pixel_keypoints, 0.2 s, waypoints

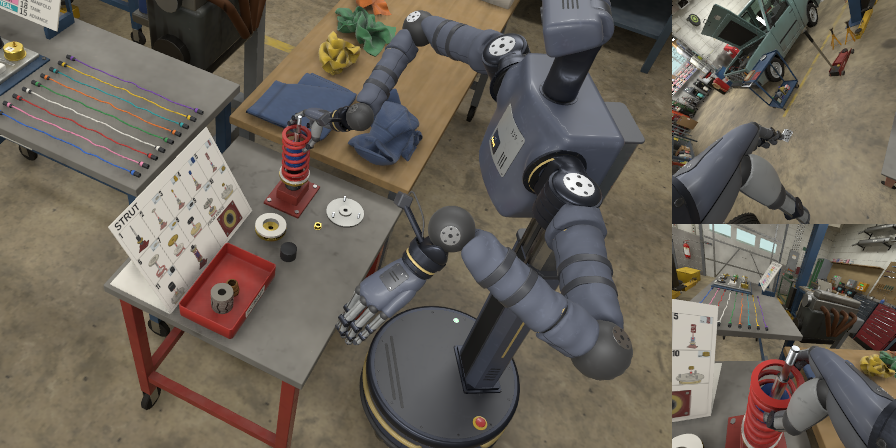R -101 -241 1876, -51 61 61, -52 -78 34, 63, tips 19 11 125, 23 95 125, 5 83 124, -10 43 56, -22 42 51. L 61 156 1147, -11 64 76, 86 -32 40, 96, tips 15 12 123, 21 -106 124, 4 -106 125, -13 -107 122, -28 -104 102. Base. Camera 1512, 11 -65 -76

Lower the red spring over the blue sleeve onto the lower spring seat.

R485327499472390498455355500t500498500i500502500m500501500r500500500l501499501 L545573500 B500500500
